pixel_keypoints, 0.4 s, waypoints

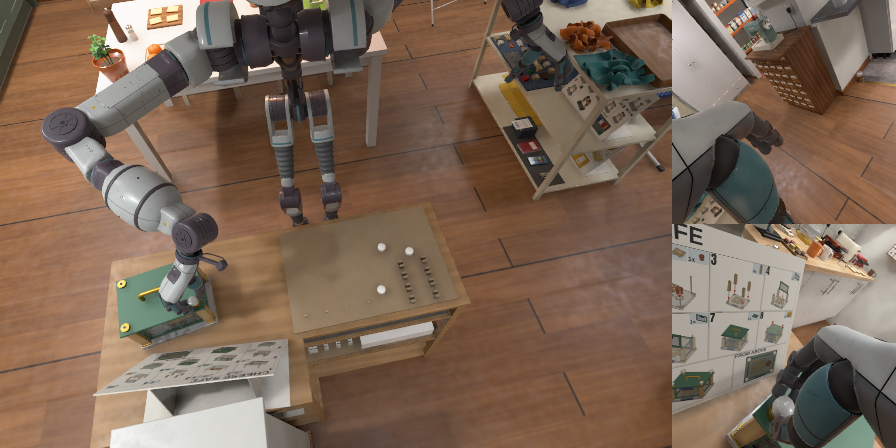R -407 216 1088, 4 51 86, -73 60 -32, 21, tips 19 37 153, 34 78 154, 9 78 155. L 604 -436 1172, 5 51 86, -96 -21 18, 119, tips 22 14 152, 30 -130 154, 6 -130 154. Base. Camera 1210, -4 -52 -86

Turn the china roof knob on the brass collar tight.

R340587500360600505353624495t500495500i500506500m500506500 L713232500 B500500500
